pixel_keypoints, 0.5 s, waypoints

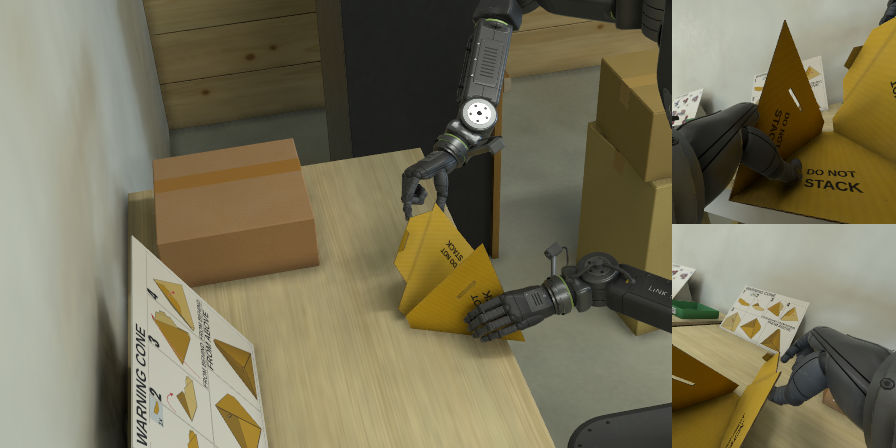R 144 -14 1686, -11 99 -3, -88 -11 -47, 24, tips 12 13 104, 13 64 105, 5 37 62, -9 33 55, -18 33 50. L 238 159 1646, -70 48 53, 62 5 78, 42, tips 14 -15 101, 18 -70 105, 3 -69 105, -10 -70 102, -23 -72 92. Base. Camera 1144, -8 -80 -59

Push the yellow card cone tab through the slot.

R593403471606509481591513476t500500500i501500500m500500500r500500500l500500500 L700598503654646506630649498t490516500i500500500m500500500r500500500l500499500 B500500500
